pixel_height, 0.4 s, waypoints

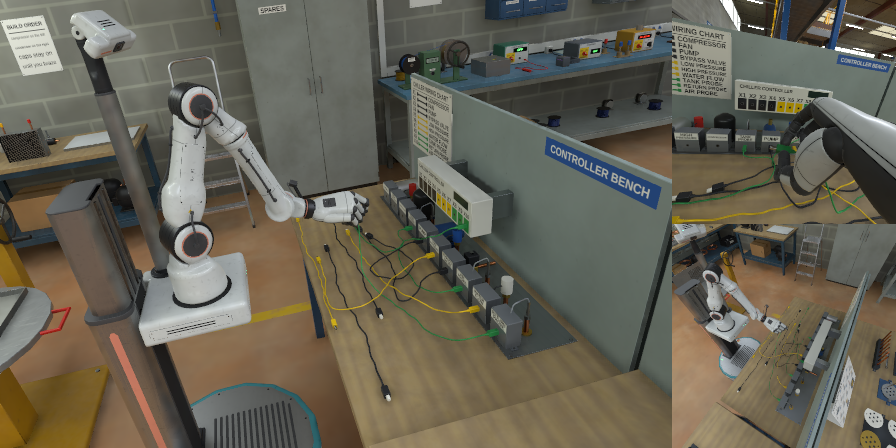R -4 731 1403, 46 75 47, 89 -43 -17, 0, tips 23 53 154, 27 82 157, 9 64 89, -14 61 79, -31 60 72. Base. Camera 912, -5 47 88, 99 11 0

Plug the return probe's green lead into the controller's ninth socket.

R375217195492534489500t504520489i502480488m500500500r500500500l501500500 B500500500
